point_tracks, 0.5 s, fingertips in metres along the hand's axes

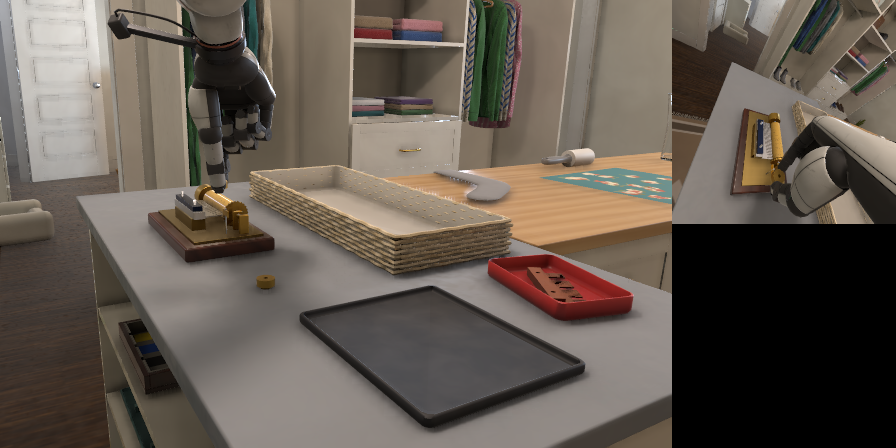R -171 -70 863, -1 97 25, -1 -25 97, 7, tips 21 46 176, 23 85 177, 9 63 89, -14 60 80, -31 59 73. Camera 287, 2 -97 -26
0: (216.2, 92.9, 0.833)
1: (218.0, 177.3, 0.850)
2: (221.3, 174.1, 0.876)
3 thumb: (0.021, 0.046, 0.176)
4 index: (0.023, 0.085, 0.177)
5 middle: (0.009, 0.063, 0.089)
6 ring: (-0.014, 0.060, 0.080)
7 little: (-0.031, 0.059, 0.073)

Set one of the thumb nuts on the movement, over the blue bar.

0: (195.2, 90.9, 0.891)
1: (199.0, 169.4, 0.913)
2: (198.7, 167.3, 0.932)
3 thumb: (0.022, 0.056, 0.173)
4 index: (0.024, 0.077, 0.175)
5 middle: (0.009, 0.064, 0.089)
6 ring: (-0.014, 0.060, 0.081)
7 little: (-0.031, 0.060, 0.072)
